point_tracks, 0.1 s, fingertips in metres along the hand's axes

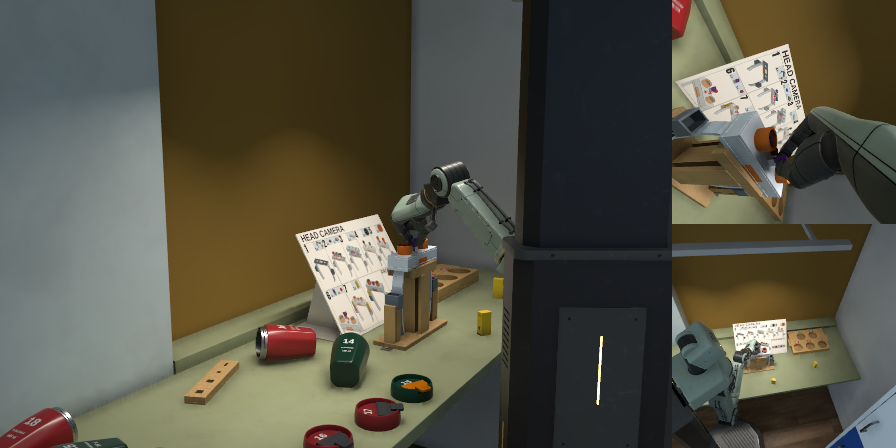R 204 43 1648, 28 67 69, -82 -21 54, 0, tips 19 51 147, 23 67 151, 8 54 76, -13 51 68. Base. Camera 1327, -1 -99 -16
0: (406.2, 207.3, 1.565)
1: (419.2, 240.8, 1.642)
2: (412.2, 239.0, 1.653)
3 thumb: (0.019, 0.051, 0.147)
4 index: (0.023, 0.067, 0.151)
5 middle: (0.008, 0.054, 0.076)
6 ring: (-0.013, 0.051, 0.068)
base: (0.000, 0.000, 0.000)

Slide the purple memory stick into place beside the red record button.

0: (406.6, 209.6, 1.566)
1: (419.7, 243.1, 1.642)
2: (412.7, 241.3, 1.653)
3 thumb: (0.024, 0.076, 0.135)
4 index: (0.027, 0.038, 0.137)
